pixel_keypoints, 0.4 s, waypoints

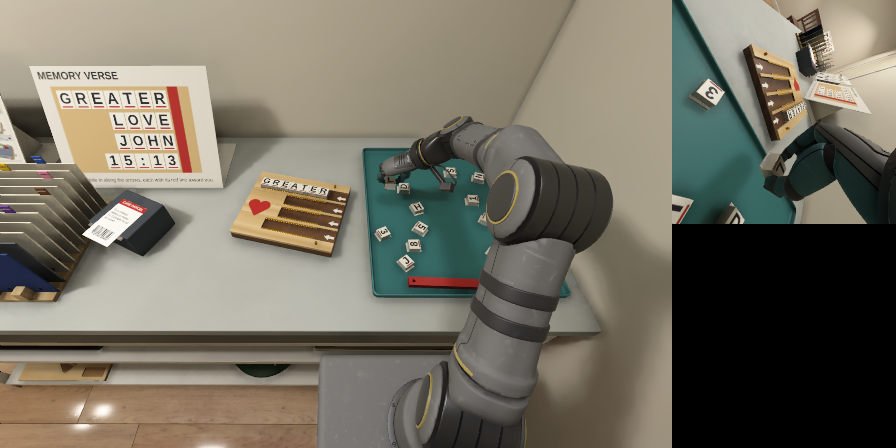R 133 -107 778, 1 25 97, -100 -2 2, 12, tips 13 21 105, 13 55 105, 6 37 55. Base. Head 0 53. Camera 633, 0 -61 -79

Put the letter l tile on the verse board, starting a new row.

R509420462515457463507455465t501513497i502488496m500500498
